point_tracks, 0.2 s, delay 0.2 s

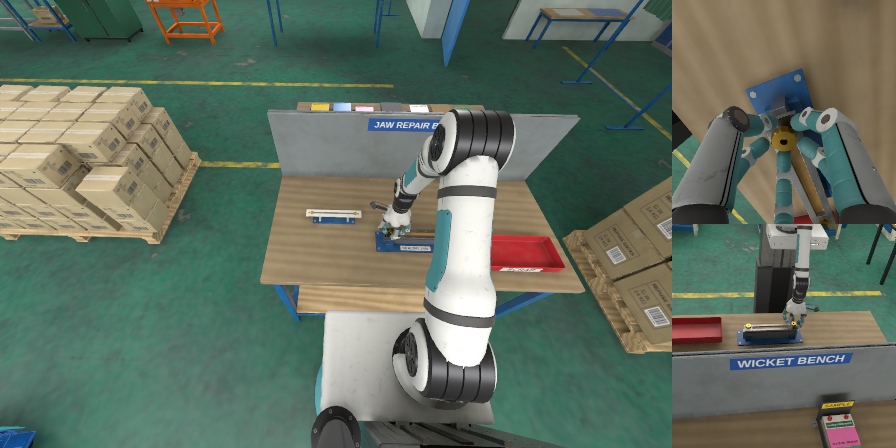R 232 25 1003, 0 56 83, 97 -20 14, 36, tips 0 -26 147, 25 -8 147, 15 21 147, -15 21 147, -25 -8 147. Base. Camera 944, 0 -56 -83
0: (397.5, 211.6, 0.904)
1: (384.9, 230.5, 0.999)
2: (397.5, 227.7, 1.007)
3: (0.000, -0.026, 0.147)
4: (0.025, -0.008, 0.147)
5: (0.015, 0.021, 0.147)
6: (-0.015, 0.021, 0.147)
7: (-0.025, -0.008, 0.147)
base: (0.000, 0.000, 0.000)

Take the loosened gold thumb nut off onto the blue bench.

0: (397.6, 211.7, 0.903)
1: (386.1, 230.3, 0.999)
2: (396.4, 227.8, 1.006)
3: (0.000, -0.021, 0.147)
4: (0.020, -0.007, 0.147)
5: (0.013, 0.018, 0.147)
6: (-0.012, 0.017, 0.147)
7: (-0.020, -0.006, 0.147)
